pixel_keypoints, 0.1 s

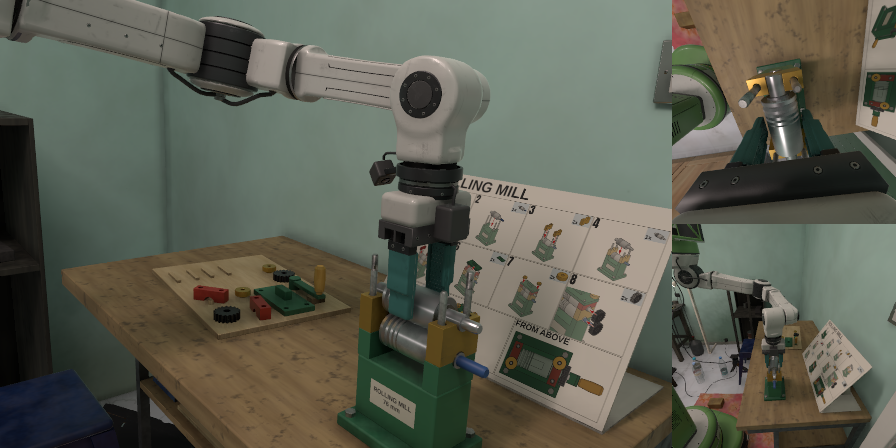R 93 85 624, -4 97 23, 76 -12 63, 49. Base. Camera 393, 4 -97 -23

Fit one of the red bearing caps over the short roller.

R592418490 B500500500
